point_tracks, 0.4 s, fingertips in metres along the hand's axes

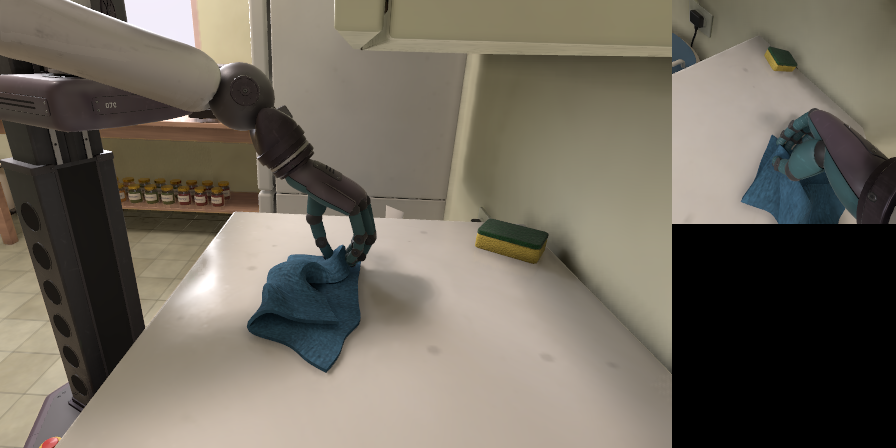R 5 36 563, 1 92 40, 100 1 -5, 15, tips 15 31 124, 21 61 126, 4 61 125, -12 64 121, -28 64 109. Camera 1135, 3 -92 -39
0: (338.2, 165.3, 0.516)
1: (326.0, 248.8, 0.564)
2: (351.4, 249.2, 0.562)
3 thumb: (0.015, 0.031, 0.124)
4 index: (0.021, 0.061, 0.126)
5 middle: (0.004, 0.061, 0.125)
6 ring: (-0.012, 0.064, 0.121)
7 little: (-0.028, 0.064, 0.109)

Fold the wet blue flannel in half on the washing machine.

0: (338.4, 165.3, 0.516)
1: (331.7, 248.9, 0.563)
2: (346.0, 249.1, 0.563)
3 thumb: (0.015, 0.038, 0.125)
4 index: (0.021, 0.051, 0.126)
5 middle: (0.004, 0.053, 0.125)
6 ring: (-0.012, 0.057, 0.121)
7 little: (-0.028, 0.056, 0.109)
